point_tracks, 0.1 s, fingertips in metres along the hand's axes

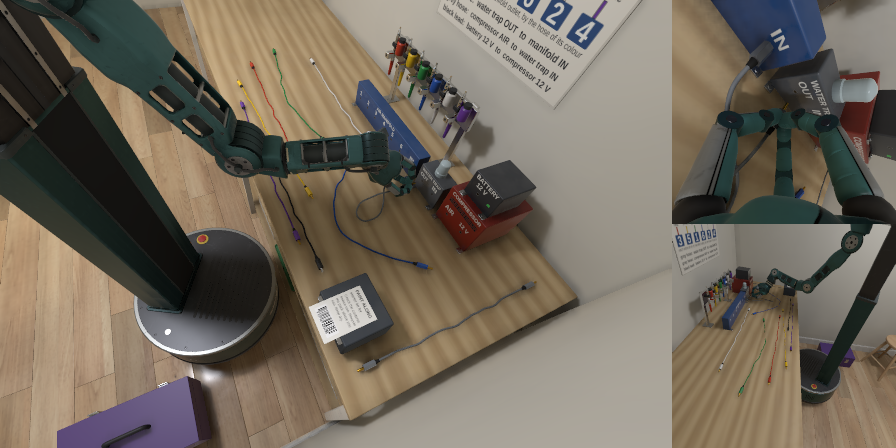R 196 -114 834, 70 27 66, 57 35 -74, 0, tips 0 -10 149, 0 0 145, -10 6 150. Base. Camera 1432, 9 -54 -84
0: (380.5, 163.8, 0.754)
1: (404.3, 180.4, 0.841)
2: (409.8, 182.2, 0.827)
3 thumb: (0.000, -0.010, 0.149)
4 index: (0.000, 0.000, 0.145)
5 middle: (-0.010, 0.006, 0.150)
base: (0.000, 0.000, 0.000)

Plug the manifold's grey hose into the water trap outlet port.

0: (380.7, 163.7, 0.754)
1: (402.1, 179.3, 0.847)
2: (412.6, 182.8, 0.819)
3 thumb: (0.000, 0.009, 0.137)
4 index: (-0.019, -0.011, 0.128)
5 middle: (0.017, -0.010, 0.127)
